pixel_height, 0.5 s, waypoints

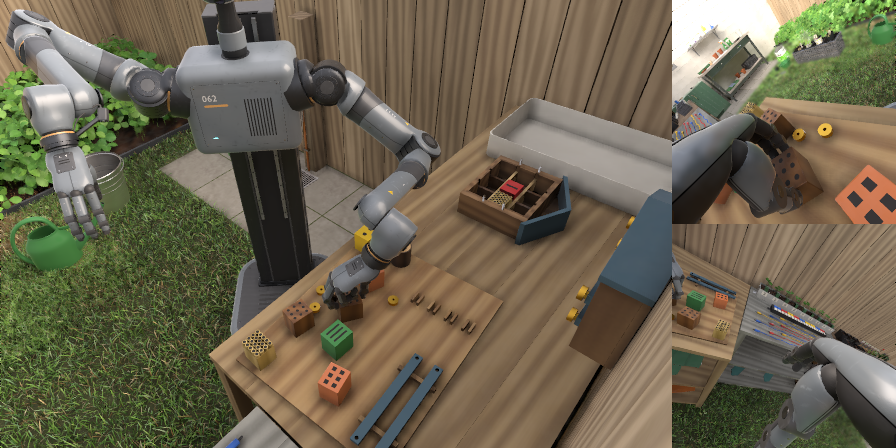R -518 623 727, 1 100 0, 37 -1 -93, 96, tips 17 -13 122, 29 106 123, 6 107 125, -18 107 121. L -18 879 690, 0 100 2, 96 -1 28, 48, tips 15 -14 123, 26 -78 124, 6 -78 125, -13 -40 61. Base. Camera 946, -4 68 73, 100 5 0

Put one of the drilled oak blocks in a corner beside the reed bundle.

R097211324500501500500t500500500 L347284110499501500486t506460488i498520496m500521494r500499497 B500500500
